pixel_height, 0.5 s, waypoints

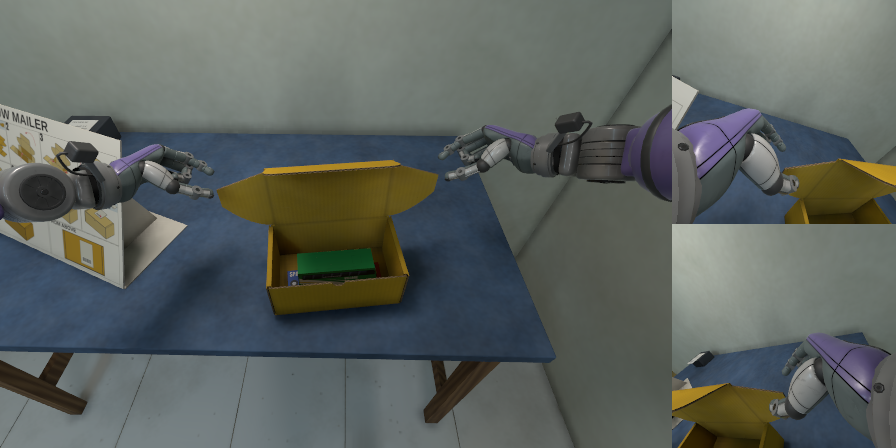R 202 363 472, -82 57 2, 3 0 100, 26, tips 15 19 124, 15 76 126, 6 43 74, -10 40 66. L -221 364 427, 79 58 20, 24 0 -97, 26, tips 15 -18 124, 15 -76 126, 6 -44 74, -10 -40 66. Base. Head 0 48. Camera 591, 0 74 67, 100 0 0

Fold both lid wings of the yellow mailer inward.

R422175199500501500499t500500500i500500500m500500500r500500500 L232187199500500500501t500500500i500500500m500500500r500500499 B500500500
